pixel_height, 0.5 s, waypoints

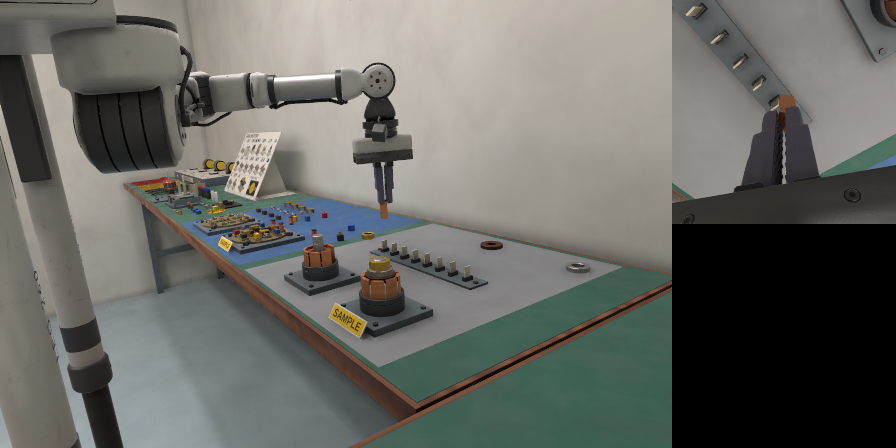R 85 165 906, 0 100 1, -99 0 -11, 5. Base. Camera 305, -2 23 97, 100 8 0

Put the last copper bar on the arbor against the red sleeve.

R337215126500539501495 B500500500
